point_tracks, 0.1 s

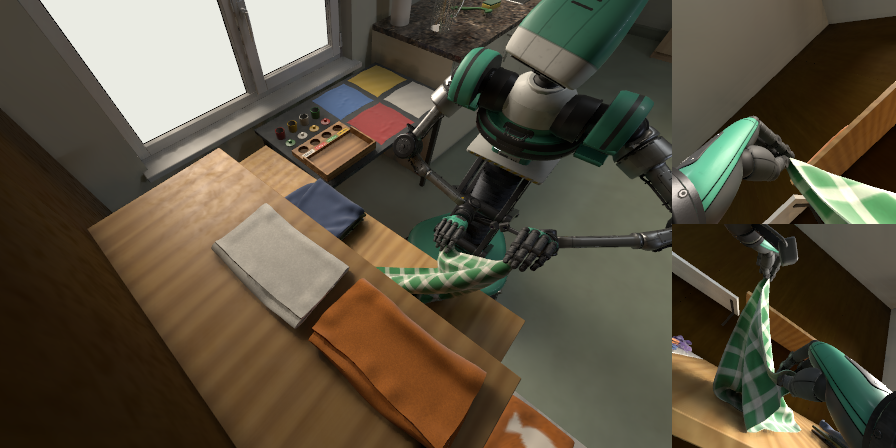R 355 82 979, -55 83 -8, -31 -30 -90, 0, tips 16 52 123, 22 63 126, 3 45 124, -13 47 121, -28 49 109. L 389 84 677, -73 58 -37, 20 69 69, 0, tips 13 -49 122, 22 -52 126, 2 -50 127, -12 -47 122, -28 -49 109. Base. Camera 949, -6 -58 -81
0: (464.1, 217.5, 0.990)
1: (444.9, 249.0, 0.988)
2: (445.0, 247.6, 0.970)
3: (0.016, 0.052, 0.123)
4: (0.022, 0.063, 0.126)
5: (0.003, 0.045, 0.124)
6: (-0.013, 0.047, 0.121)
7: (-0.028, 0.049, 0.109)
10: (535.5, 229.0, 0.721)
11: (508.5, 263.1, 0.683)
12: (510.3, 257.7, 0.670)
13: (0.013, -0.049, 0.122)
14: (0.022, -0.052, 0.126)
15: (0.002, -0.050, 0.127)
16: (-0.012, -0.047, 0.122)
17: (-0.028, -0.049, 0.109)
base: (0.000, 0.000, 0.000)

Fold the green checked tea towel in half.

0: (463.8, 217.1, 0.988)
1: (444.6, 248.6, 0.987)
2: (444.7, 247.2, 0.969)
3: (0.018, 0.067, 0.116)
4: (0.020, 0.049, 0.121)
5: (0.005, 0.040, 0.122)
6: (-0.013, 0.047, 0.122)
10: (535.6, 228.8, 0.720)
11: (508.7, 263.0, 0.683)
12: (510.5, 257.5, 0.669)
13: (0.017, -0.062, 0.116)
14: (0.020, -0.037, 0.120)
15: (0.005, -0.041, 0.122)
17: (-0.028, -0.050, 0.109)
